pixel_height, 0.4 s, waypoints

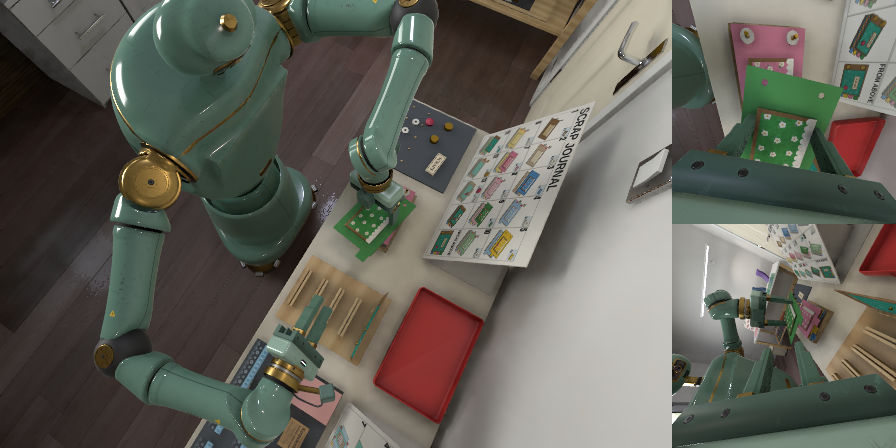R -31 707 62, 44 26 86, 38 81 -44, 31. L 96 782 290, 15 98 -16, 72 -22 -66, 75. Base. Camera 920, 0 95 31, 100 0 0

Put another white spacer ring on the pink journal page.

R311323221481490480500 L384197100515477516492 B500500500
